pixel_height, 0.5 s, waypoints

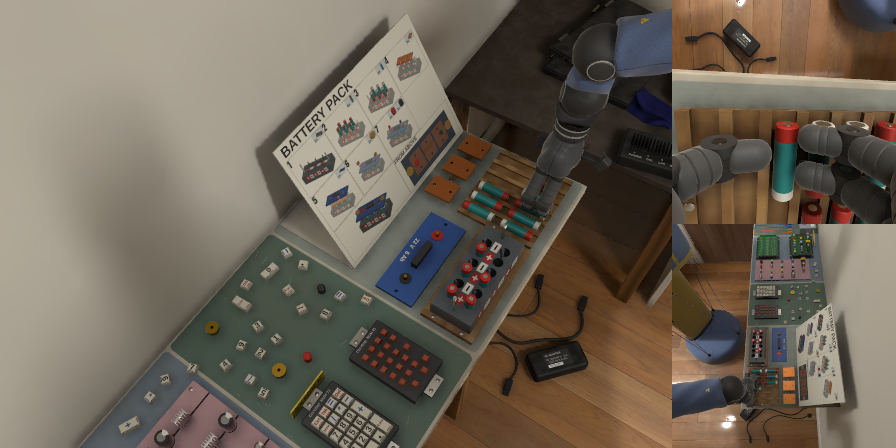R 322 1077 737, -11 98 -14, -58 -17 -79, 18, tips 0 -21 158, 15 19 159, -15 19 159. Base. Camera 1092, -8 83 55, 100 9 0

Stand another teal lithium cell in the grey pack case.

R543200014500500500492t500505498i500495499m500495499 B500500500
